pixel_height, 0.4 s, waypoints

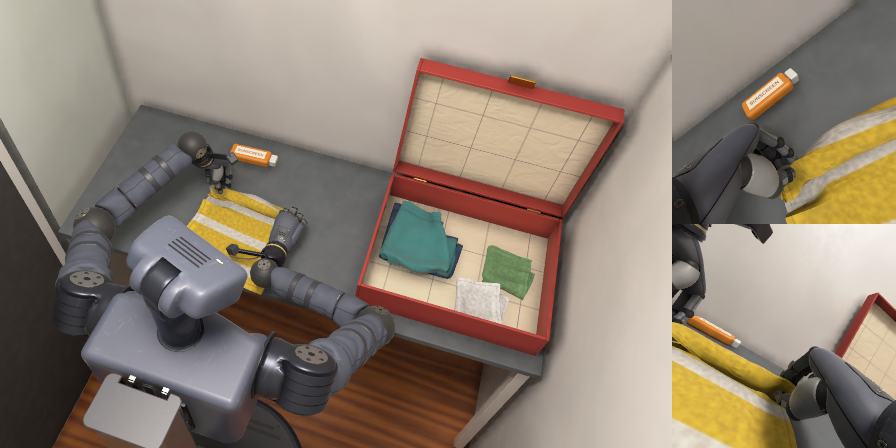R -33 1453 963, 17 72 68, 29 -69 66, 1, tips 16 41 123, 20 59 126, 5 55 126, -13 49 122, -27 51 109. L -226 1464 1068, 1 95 -33, -34 -30 -89, 0, tips 17 -38 123, 29 -52 125, 5 -55 124, -12 -51 122, -28 -52 109. Base. Camera 1484, 6 83 55, 100 -7 0

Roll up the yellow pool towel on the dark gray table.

R287219030500500500499t503528486i500479492m500490495r500501500l500500500 L220187019503501500499t502470486i491516493m500508497r500503500l500501500 B500500500
